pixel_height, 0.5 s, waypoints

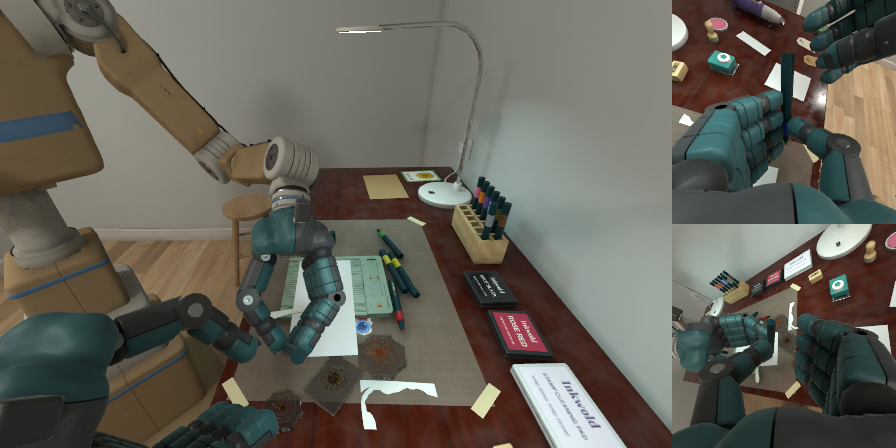R -109 281 164, 72 56 40, 2 57 -82, 36, tips 0 -33 180, 43 29 184, 14 29 184, -14 29 184, -43 29 184. L -72 345 272, 2 65 -76, -95 -22 -22, 5, tips 0 19 178, 43 -12 182, 14 -12 182, -14 -12 182, -43 -12 182. Camera 485, -1 52 85, 100 2 0

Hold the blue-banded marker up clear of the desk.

R229383205500500500499t500500500i500500500m500500500r500500500l500500500 L257357148489469542495t500484493i500507497m500507497r500507497l500507497
